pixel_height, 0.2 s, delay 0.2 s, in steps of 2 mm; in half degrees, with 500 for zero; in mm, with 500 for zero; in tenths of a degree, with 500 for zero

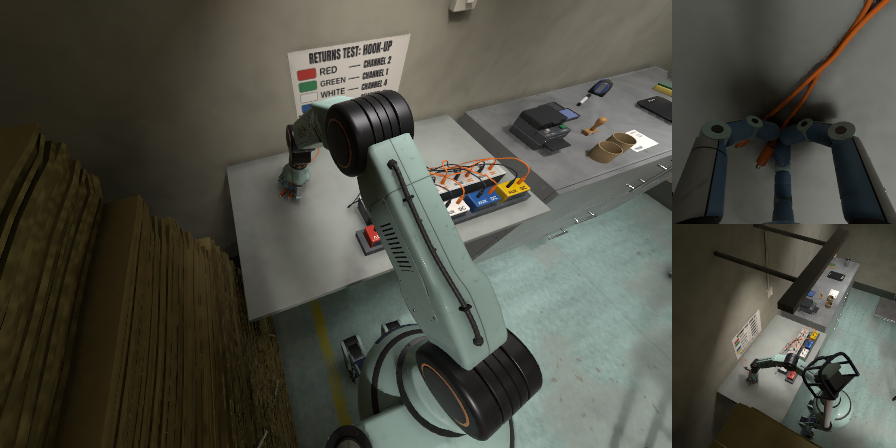R -156 646 555, -23 97 7, 94 24 -22, 5, tips 0 -14 133, 5 1 129, -11 4 128. Base. Camera 1503, 0 85 53, 100 0 0

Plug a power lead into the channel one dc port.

R293191427500500500499t500504498i497500500m502501501 B500500500
